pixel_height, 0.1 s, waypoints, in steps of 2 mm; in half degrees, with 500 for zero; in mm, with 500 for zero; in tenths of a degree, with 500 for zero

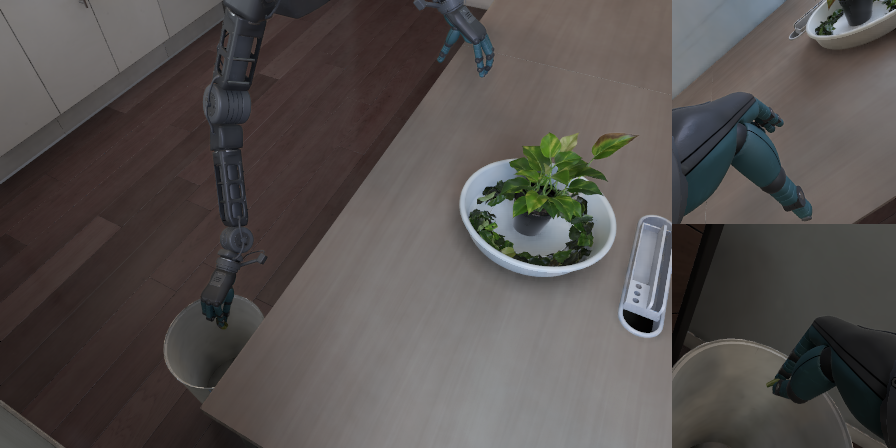R -348 1151 635, -8 90 -43, -39 -43 -82, 0, tips 15 37 125, 17 49 125, 6 44 71, -10 41 63. L 292 705 1106, -1 100 -1, -82 0 58, 96, tips 15 12 123, 21 -106 124, 4 -106 125, -13 -107 122. Base. Camera 1558, -3 77 64, 100 4 0

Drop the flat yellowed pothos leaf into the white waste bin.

R218324194500502502500t501505500i500500499m500500500r500500500 L461064427 B500500500
